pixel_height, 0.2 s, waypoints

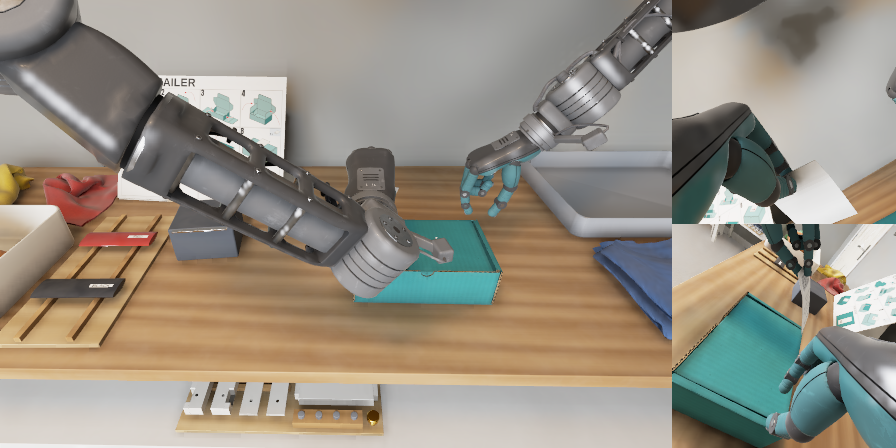R 250 352 572, -4 100 0, -99 -4 12, 14, tips 15 27 125, 16 67 125, 6 44 74, -10 40 66. L 57 283 533, 2 61 79, -2 79 -61, 0, tips 15 -40 124, 17 -51 125, 7 -45 65, -10 -41 58. Base. Camera 471, -1 55 83, 100 1 0

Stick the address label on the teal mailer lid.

R480207120500501500500t500500500i500500500m500500500r500500500 L408186185498501500500t500494498i501507497m500500500r500500501 B500500500
